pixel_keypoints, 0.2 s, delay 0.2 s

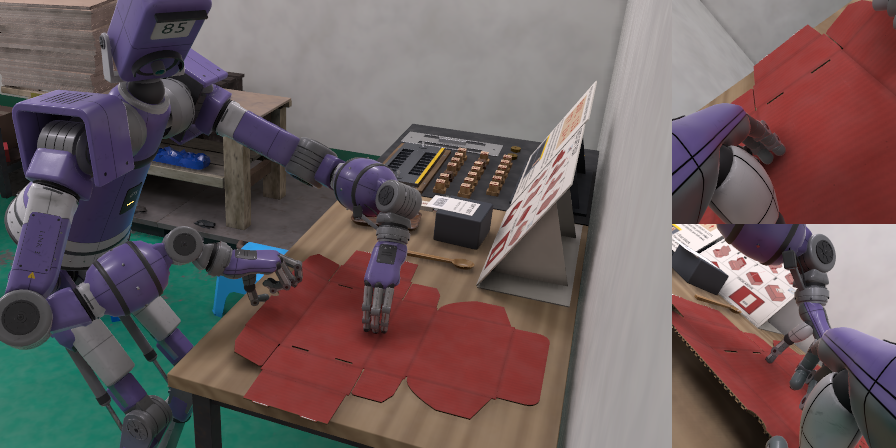R -104 138 1382, 44 78 44, 89 -45 -10, 30, tips 16 15 107, 16 78 107, 6 44 74, -10 40 66. L 77 170 1380, -2 91 42, 25 -40 88, 89, tips 15 5 124, 21 -98 125, 4 -99 126, -12 -99 122. Base. Camera 764, 4 -90 -43

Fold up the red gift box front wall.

R446513478456597479478586481t499503499i500498500m500500501r500500501 L541557505542618501532657512t503496501m501502501r500500500 B500500500
